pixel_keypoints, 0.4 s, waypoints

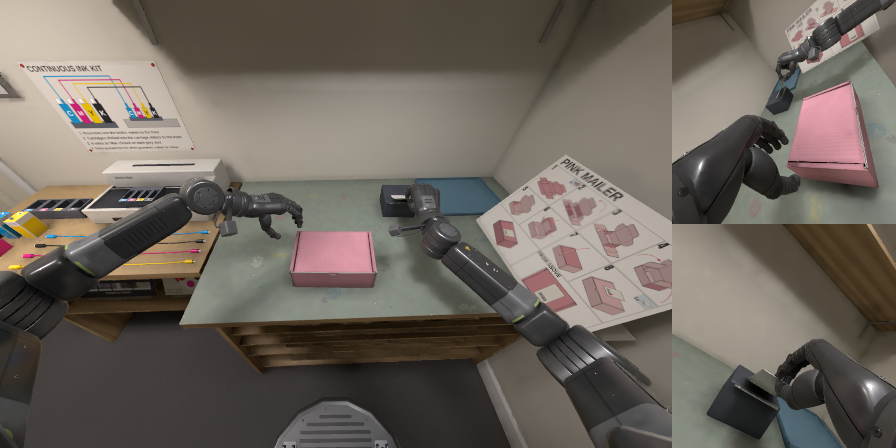R 238 -82 717, 2 -8 100, 2 -100 -8, 0, tips 15 41 123, 23 52 125, 6 52 124, -10 40 58, -21 40 53. L -132 14 611, 23 60 77, -84 52 -16, 49, tips 15 -15 124, 21 -79 125, 4 -79 125, -13 -79 122, -28 -81 109. Base. Head -1 42. Camera 577, 0 -71 -70

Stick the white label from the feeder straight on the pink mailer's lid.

R587456491572464492573455492t501508497i499494498m499495498r500501498l500501498 L431461501439517500463495502t500500500i499500500m500500500r500500500l500500500 B500500500 E499500
